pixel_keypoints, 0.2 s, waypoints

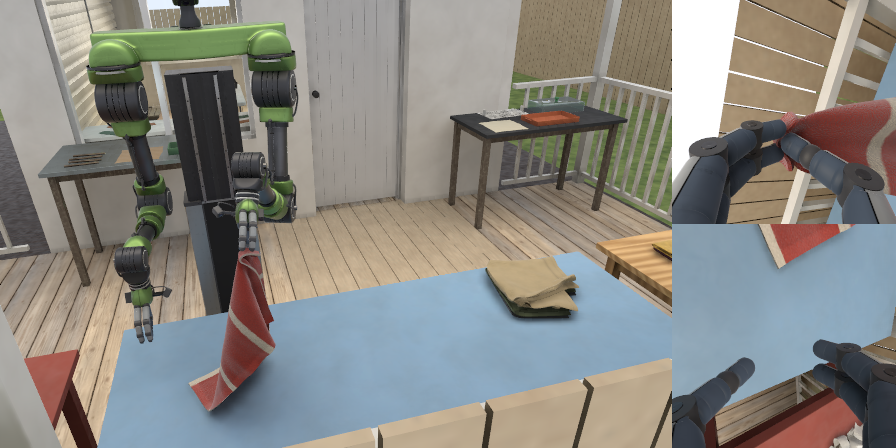R -551 325 1416, 15 99 -4, 20 -7 -98, 50, tips 0 -34 146, 12 33 147, -12 32 147. L -211 57 1146, 13 71 -70, -19 71 68, 0, tips 0 6 142, 12 -7 144, -12 -6 144. Base. Camera 1857, -4 -89 -45

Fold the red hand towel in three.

R307603500314661497311665503t500500500i500500500m500499500 L416477492407531485407517482t500483490i500514493m500514493 B500499500
